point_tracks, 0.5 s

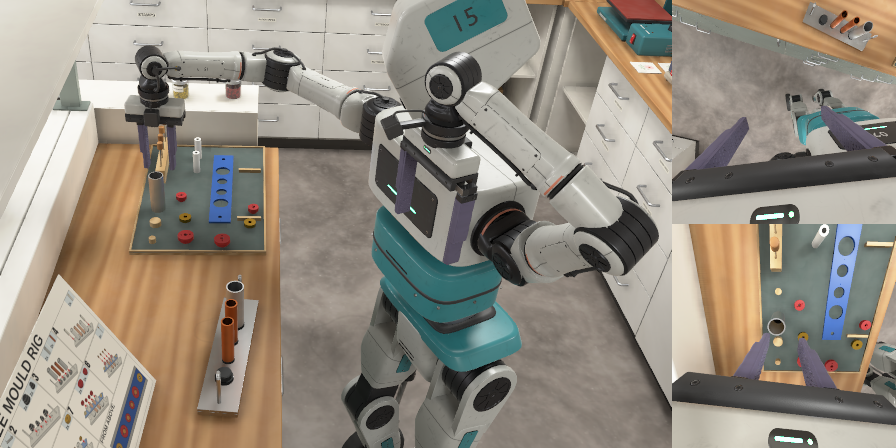R -422 -147 1843, -6 80 59, 100 7 0, 50. L 141 9 1201, -7 80 60, -47 -56 69, 128. Base. Camera 1169, 7 -80 -60
0: (155.0, 117.5, 1.772)
1: (144.4, 160.7, 1.843)
2: (173.4, 162.8, 1.843)
10: (436.9, 163.6, 1.129)
11: (400.4, 202.9, 1.252)
12: (452.5, 256.2, 1.151)
base: (0.000, 0.000, 0.000)

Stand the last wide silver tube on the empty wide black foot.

0: (150.4, 122.8, 1.796)
1: (139.6, 165.0, 1.868)
2: (168.4, 167.3, 1.868)
10: (437.0, 163.8, 1.129)
11: (400.5, 203.2, 1.252)
12: (452.7, 256.4, 1.150)
